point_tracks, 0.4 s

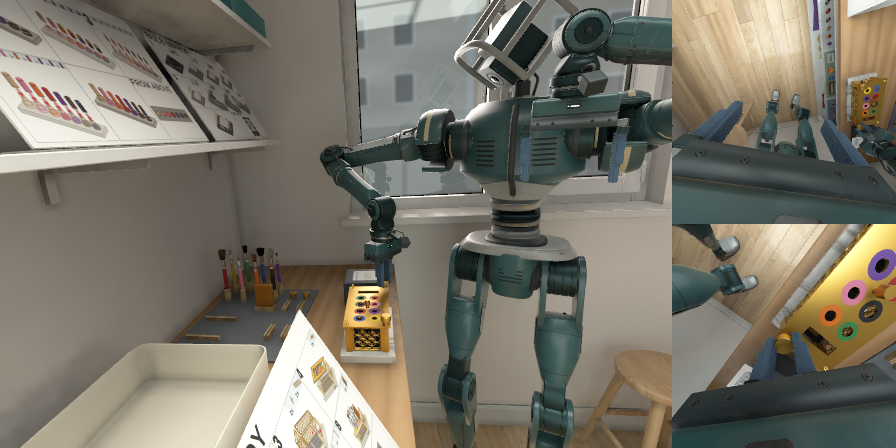R 136 160 985, 7 97 24, -70 22 -68, 23. L 381 -82 576, 6 97 24, -84 -8 54, 110. Base. Camera 517, -6 -97 -24
0: (381.9, 239.0, 0.956)
1: (387.8, 277.2, 1.000)
2: (378.6, 282.2, 0.971)
10: (573.2, 96.6, 0.547)
11: (521.5, 173.2, 0.611)
12: (615.8, 173.4, 0.541)
base: (0.000, 0.000, 0.000)

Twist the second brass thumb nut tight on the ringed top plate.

0: (382.0, 238.7, 0.956)
1: (389.4, 276.1, 1.005)
2: (376.9, 282.8, 0.965)
10: (573.4, 96.5, 0.547)
11: (521.6, 173.1, 0.611)
12: (616.0, 173.4, 0.541)
